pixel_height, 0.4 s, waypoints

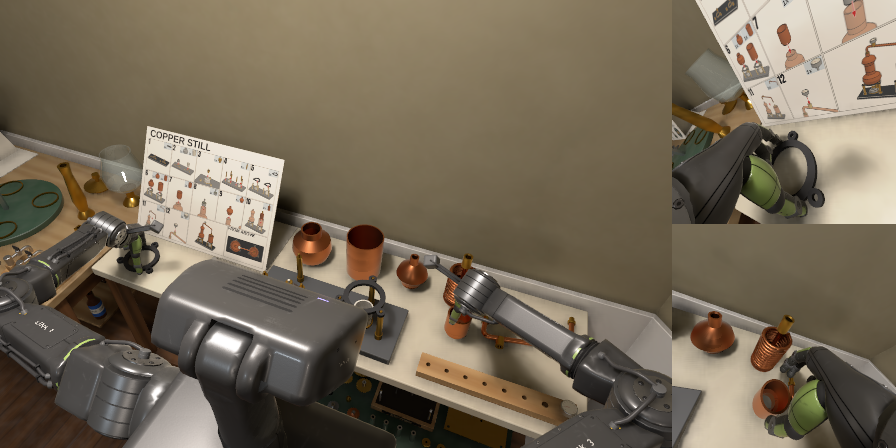R 287 820 636, -12 99 11, 65 -1 76, 64, tips 14 7 124, 23 87 125, 7 86 125, -10 40 66, -21 39 59. L -518 896 865, -1 100 0, 20 0 -98, 60, tips 15 3 125, 15 -98 126, 6 -45 63, -10 -42 56, -22 -42 51. Base. Camera 909, 0 67 74, 100 -1 0

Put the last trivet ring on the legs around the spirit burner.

R461307089500500500500t500500500i500500500m500500500r500500500l501500499 L174247084500500500485t501477501i501522502m500500500r500500500l500500500 B500500500
